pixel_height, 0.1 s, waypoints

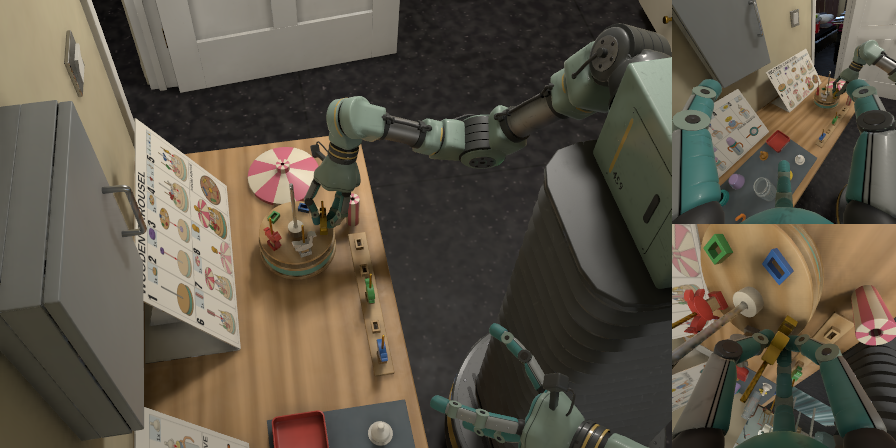R -41 1301 906, -21 91 -36, 98 22 -1, 10, tips 0 -21 150, 7 4 147, -8 5 148. L 162 955 390, -78 25 58, 49 -34 80, 142, tips 0 82 147, 71 -41 147, -71 -41 147. Base. Camera 1406, -2 82 57, 100 2 0

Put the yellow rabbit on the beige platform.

R327221102499506501490t500510497i498492497m502493498 L470386451500500500500 B500500500
